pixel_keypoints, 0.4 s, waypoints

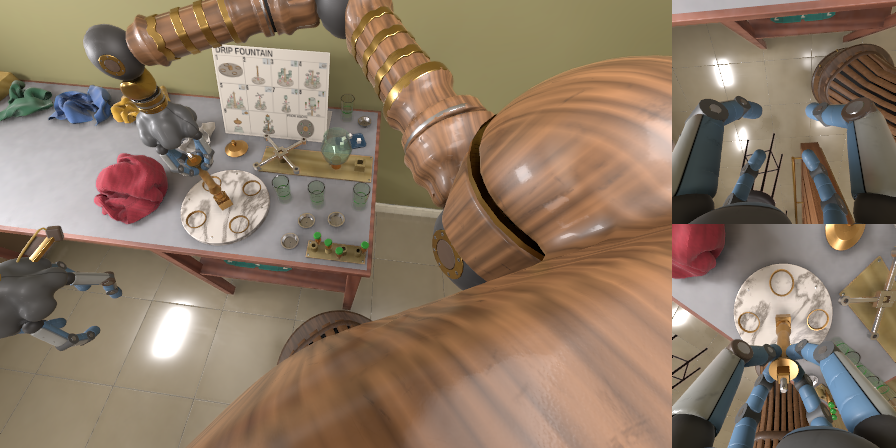R -383 -166 688, 1 48 88, 99 14 -9, 18, tips 0 -18 178, 18 0 178, 0 19 179, -20 0 179. L -534 178 532, 0 47 88, 83 -49 26, 90, tips 0 55 179, 55 0 179, 0 -55 179, -55 0 179. Base. Camera 1605, 0 -47 -88

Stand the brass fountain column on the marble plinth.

R337360514359412511366413513t499528482i462500470m495458468r544500465 L189605500276602498224644501t500500500i500500501m500500501r500500501 B500500500
